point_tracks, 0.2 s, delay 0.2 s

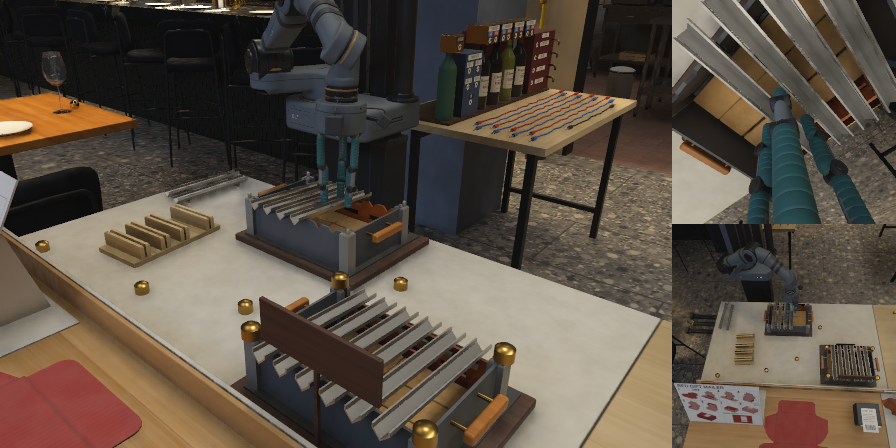R 4 -56 1169, -3 93 37, -75 -27 60, 41. Base. Camera 544, 0 -91 -41
0: (338.9, 139.0, 1.124)
1: (348.1, 199.7, 1.150)
2: (325.8, 192.6, 1.187)
base: (0.000, 0.000, 0.000)

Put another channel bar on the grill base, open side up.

0: (338.6, 135.7, 1.123)
1: (347.9, 196.5, 1.148)
2: (325.5, 189.6, 1.185)
